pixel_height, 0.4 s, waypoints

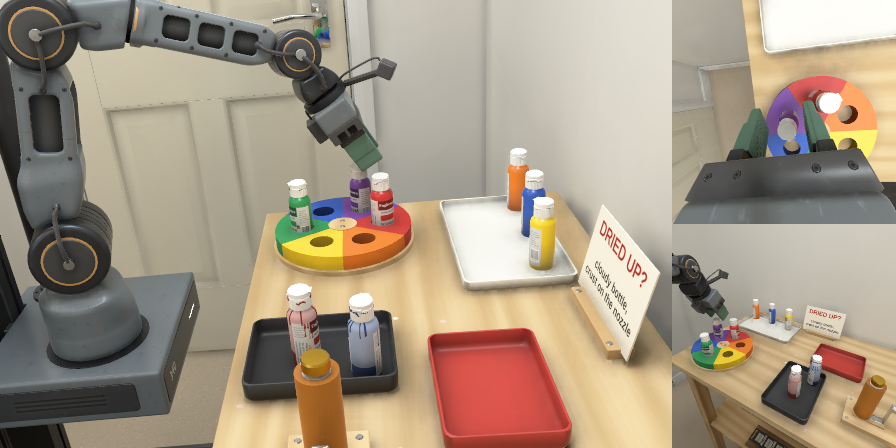R 14 367 1021, 51 86 3, 6 0 -100, 45. Base. Camera 492, -4 43 90, 100 9 0

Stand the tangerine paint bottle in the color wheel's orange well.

R461135136500511500507 B500500500
